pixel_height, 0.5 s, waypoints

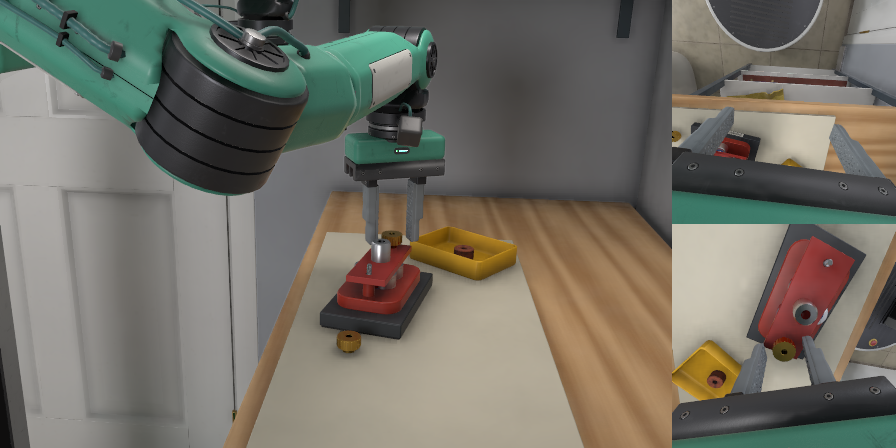R 72 294 863, 1 100 0, -96 1 -27, 42. L -89 201 974, 0 100 0, 23 0 97, 110. Camera 382, 0 31 95, 100 -1 0

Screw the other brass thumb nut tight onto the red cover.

R388192144500446500500 L266136181500500500500
